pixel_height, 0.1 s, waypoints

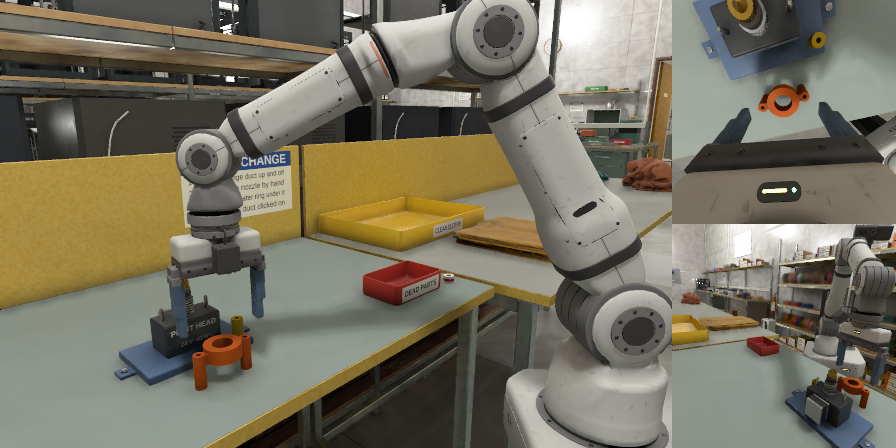R -164 266 592, 0 100 0, 83 0 56, 99. Base. Camera 358, 0 22 98, 100 1 0

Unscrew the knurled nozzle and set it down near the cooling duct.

R213281143500569500451 B499500500
